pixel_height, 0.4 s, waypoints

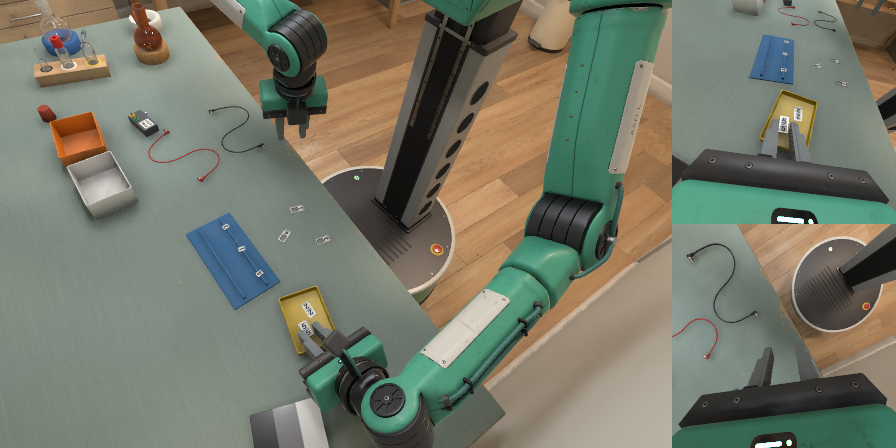R -37 535 578, -5 98 17, 97 0 24, 32. L 18 608 204, -47 59 66, 82 0 57, 15. Camera 631, 8 82 56, 100 -9 0

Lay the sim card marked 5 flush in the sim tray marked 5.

R290131097 L311335019500500500494
